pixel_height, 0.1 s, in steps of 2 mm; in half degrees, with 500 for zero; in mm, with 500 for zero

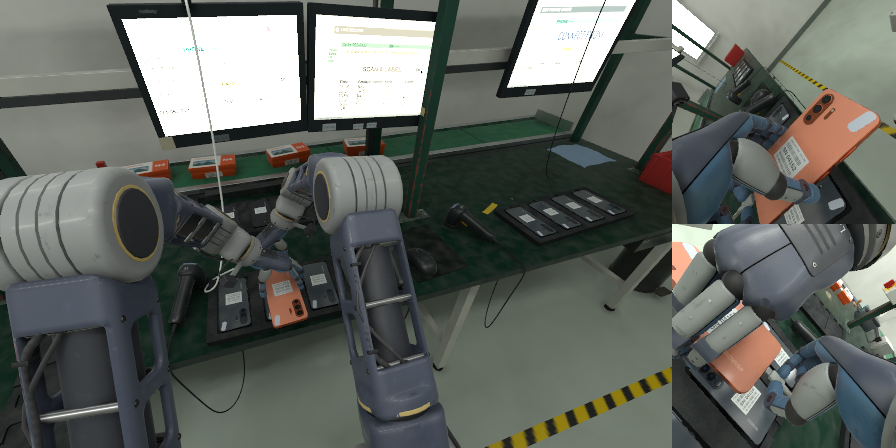R -158 559 550, 9 100 -3, -92 7 -39, 3, tips 16 27 91, 15 46 92, 5 38 53, -9 36 47. L -125 548 463, 4 100 -6, -94 2 -33, 71, tips 13 1 105, 18 -82 106, 3 -82 105, -10 -83 102. Camera 1445, 0 61 79, 100 0 0

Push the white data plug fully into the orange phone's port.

R273265443500500500497t501518489i504484488m500500500r500500500 L281287449500500500485t500475499i499512501m501509500r500503500
